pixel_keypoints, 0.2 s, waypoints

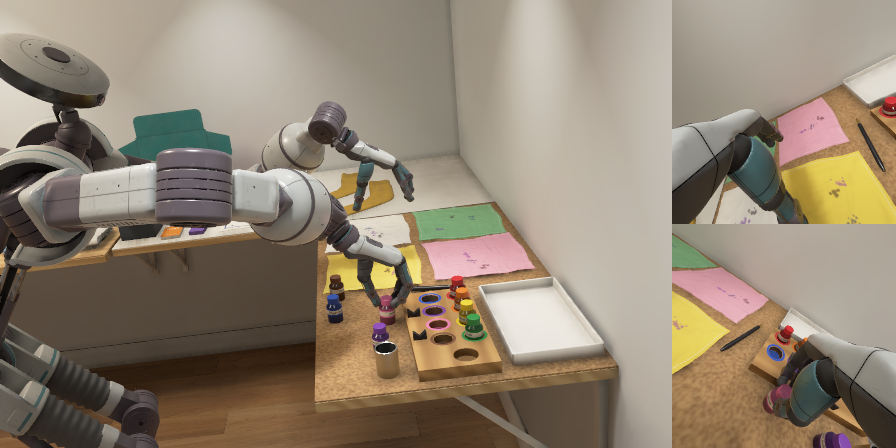R 113 166 1537, 12 93 35, 99 -12 -3, 19, tips 21 37 153, 30 77 154, 6 75 154. L 123 -63 1787, 13 93 34, -97 20 -17, 119, tips 22 14 152, 30 -130 154, 6 -130 154. Base. Camera 759, -13 -93 -34

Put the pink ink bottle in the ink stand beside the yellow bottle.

R542536500543610500554608500t500508498i500495499m500496498 L541397500
